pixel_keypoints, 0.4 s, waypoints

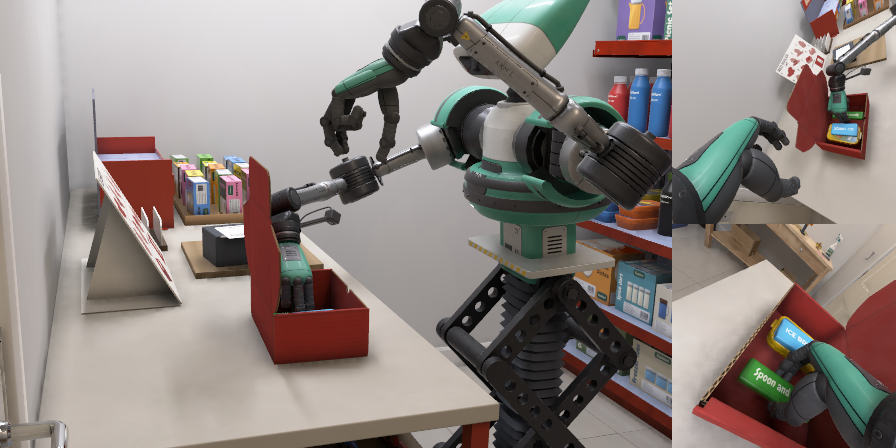R -69 173 1441, -1 98 21, 26 21 -94, 33, tips 15 14 125, 24 62 126, 7 62 125, -10 43 56, -22 42 51. L 36 -106 1097, -8 96 26, 86 20 -47, 50, tips 15 -14 124, 24 -79 125, 6 -80 125, -10 -40 66, -22 -39 60. Base. Camera 1379, 1 -98 -22

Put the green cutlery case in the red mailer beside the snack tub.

R463537499459623501466637497t500497500i500503500m500503500r500500500l501499501 L532259500544393501504382499t500500500m500501500r500500500l500500500 B500500500
